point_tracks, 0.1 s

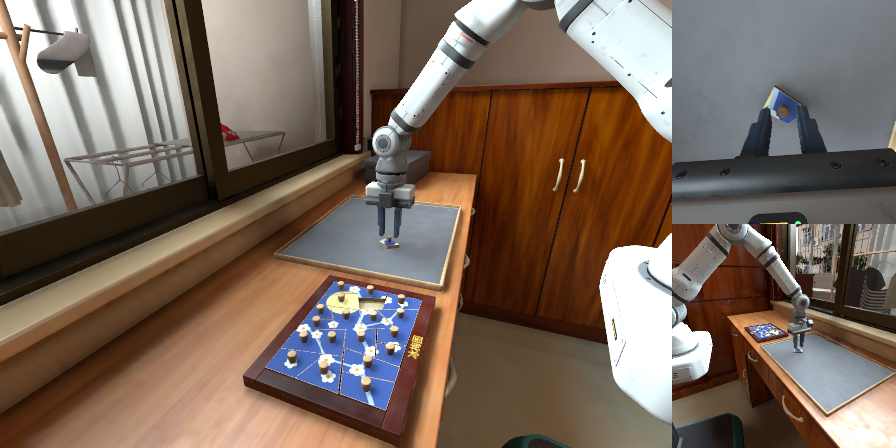R 135 19 812, 3 93 37, 91 12 -39, 26. Camera 369, -3 -93 -37
0: (389.5, 184.3, 0.768)
1: (379.4, 229.2, 0.821)
2: (397.2, 231.6, 0.803)

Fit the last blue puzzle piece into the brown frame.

0: (389.3, 188.5, 0.771)
1: (379.2, 232.9, 0.825)
2: (397.0, 235.3, 0.807)
